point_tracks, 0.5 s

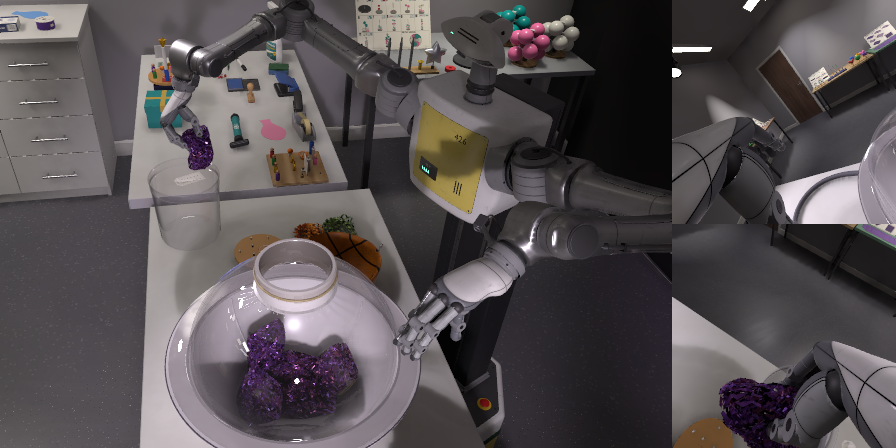R -398 -222 1633, 39 76 52, -89 46 -1, 18, tips 14 26 135, 25 60 137, 7 59 136, -11 57 132. L 146 173 918, -35 85 39, 73 -1 68, 104, tips 9 10 133, 25 -112 135, 6 -113 135, -11 -113 131. Base. Camera 1204, 5 -78 -62
0: (166.6, 104.5, 1.571)
1: (196.2, 139.1, 1.633)
2: (184.0, 145.4, 1.633)
3: (0.014, 0.026, 0.135)
4: (0.025, 0.060, 0.137)
5: (0.007, 0.059, 0.136)
6: (-0.011, 0.057, 0.132)
10: (462.9, 271.1, 0.871)
11: (453.1, 329.5, 0.960)
12: (403.1, 340.7, 0.876)
13: (0.009, 0.010, 0.133)
14: (0.025, -0.112, 0.135)
15: (0.006, -0.113, 0.135)
16: (-0.011, -0.113, 0.131)
base: (0.000, 0.000, 0.000)

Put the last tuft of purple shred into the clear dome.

0: (179.5, 102.9, 1.444)
1: (205.6, 140.7, 1.520)
2: (197.7, 145.1, 1.515)
3: (0.016, 0.035, 0.134)
4: (0.024, 0.055, 0.135)
5: (0.006, 0.057, 0.135)
6: (-0.011, 0.054, 0.131)
10: (463.2, 271.8, 0.871)
11: (453.2, 330.1, 0.960)
12: (403.3, 341.4, 0.875)
